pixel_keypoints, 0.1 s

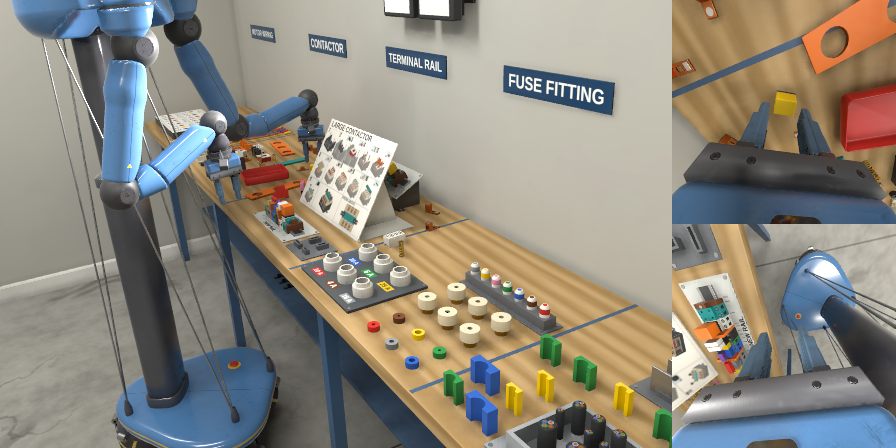R -309 -77 1882, 14 89 43, -89 30 -34, 39. L -84 -249 2439, 8 92 39, -99 4 12, 41. Base. Camera 1623, -8 -92 -38

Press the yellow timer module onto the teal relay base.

R385402500 L474364503469410503485409503 B500500500
